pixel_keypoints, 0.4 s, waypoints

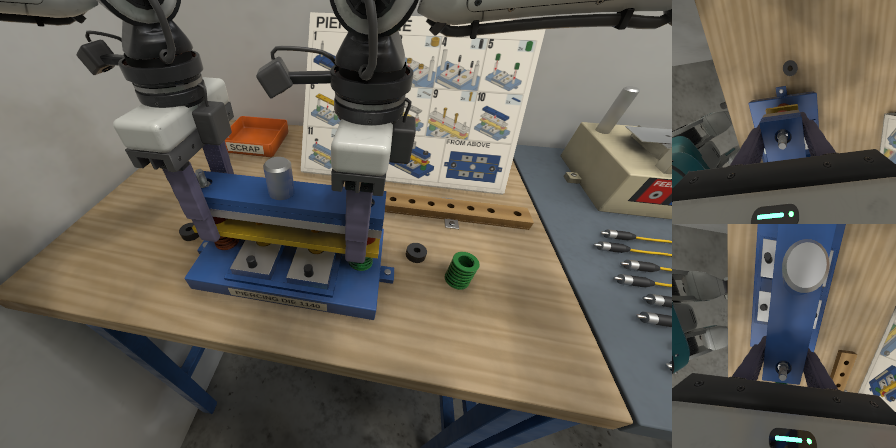R 31 13 382, 0 71 70, 18 -69 70, 56. L -166 -12 408, 0 72 70, 18 -68 71, 56. Base. Head -3 45. Camera 365, 0 -71 -71

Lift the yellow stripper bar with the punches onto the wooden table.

R531361435520521459526468444 L345336440389443448366488462 B500500500
